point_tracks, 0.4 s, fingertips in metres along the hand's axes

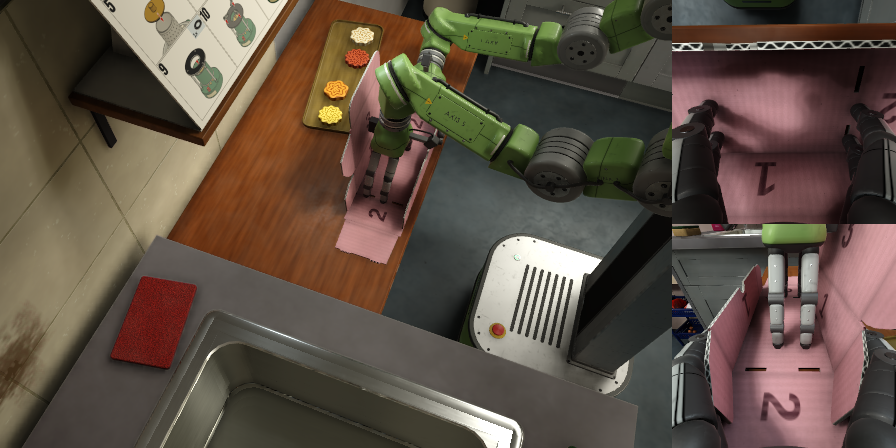R 161 -211 1282, -32 92 -21, -94 -28 17, 124, tips 19 -70 147, 18 70 146, -18 65 147, -18 -69 147. L 110 -118 1243, -1 52 85, -39 78 -48, 126, tips 19 74 146, 18 -74 147, -18 -74 147, -18 74 146. Base. Camera 1831, 0 -53 -85
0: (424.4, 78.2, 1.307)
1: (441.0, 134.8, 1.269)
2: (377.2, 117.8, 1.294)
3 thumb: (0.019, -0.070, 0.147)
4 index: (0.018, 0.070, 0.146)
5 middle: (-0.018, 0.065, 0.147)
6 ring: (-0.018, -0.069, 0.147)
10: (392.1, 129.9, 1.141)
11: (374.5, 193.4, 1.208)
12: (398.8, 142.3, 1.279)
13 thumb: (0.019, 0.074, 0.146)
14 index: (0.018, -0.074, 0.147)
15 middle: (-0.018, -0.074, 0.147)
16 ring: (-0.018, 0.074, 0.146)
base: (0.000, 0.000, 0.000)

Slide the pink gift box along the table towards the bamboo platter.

0: (432.3, 57.5, 1.343)
1: (444.3, 111.4, 1.307)
2: (388.8, 96.3, 1.330)
3 thumb: (0.018, -0.068, 0.148)
4 index: (0.018, 0.065, 0.147)
5 middle: (-0.018, 0.063, 0.147)
6 ring: (-0.018, -0.063, 0.148)
10: (400.2, 106.5, 1.183)
11: (382.7, 169.1, 1.250)
12: (406.9, 121.4, 1.320)
13 thumb: (0.018, 0.071, 0.148)
14 index: (0.018, -0.076, 0.146)
15 middle: (-0.018, -0.075, 0.146)
16 ring: (-0.018, 0.071, 0.148)
